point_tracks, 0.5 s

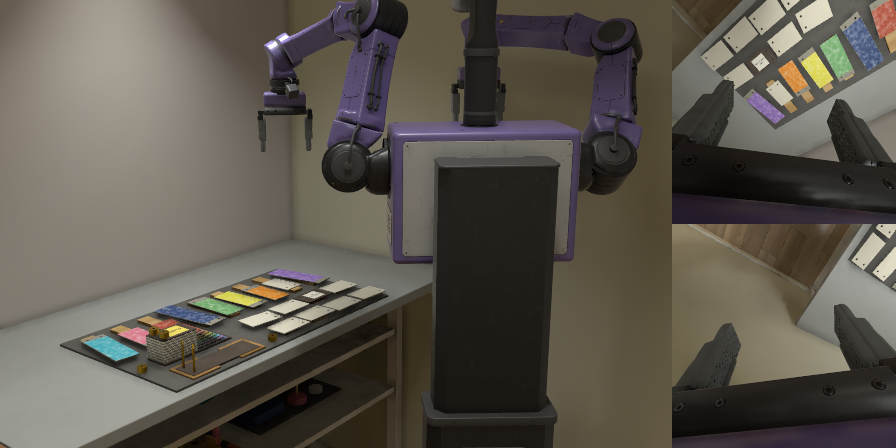R 340 -252 1930, 1 97 24, -100 1 0, 94. L -116 -182 1864, 1 97 24, -100 3 -7, 94. Base. Camera 678, -1 -97 -24
0: (477.9, 67.1, 1.902)
1: (500.0, 117.6, 1.930)
2: (452.6, 118.2, 1.930)
10: (283.5, 92.5, 1.836)
11: (260.2, 145.3, 1.860)
12: (309.4, 144.2, 1.869)
base: (0.000, 0.000, 0.000)

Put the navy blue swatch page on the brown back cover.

0: (477.9, 67.1, 1.902)
1: (500.1, 117.6, 1.930)
2: (452.7, 118.2, 1.930)
10: (268.6, 93.3, 1.821)
11: (256.6, 148.0, 1.820)
12: (283.4, 143.9, 1.879)
